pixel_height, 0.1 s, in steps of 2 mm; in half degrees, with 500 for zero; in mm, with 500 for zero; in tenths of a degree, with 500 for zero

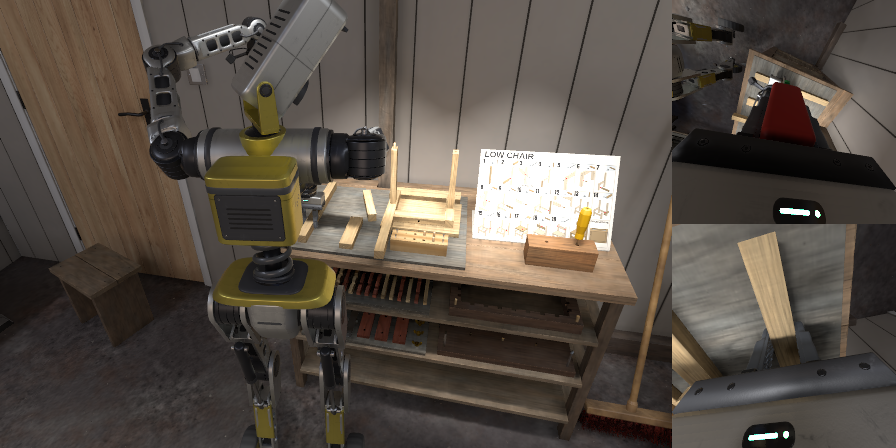R -130 829 1333, 0 100 0, -97 0 25, 29. L -240 394 1374, 2 100 -1, 10 0 99, 42. Base. Camera 1620, -2 53 85, 100 4 0

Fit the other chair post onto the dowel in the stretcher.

R309222395500500500490 L264099613500500500490 B500500500
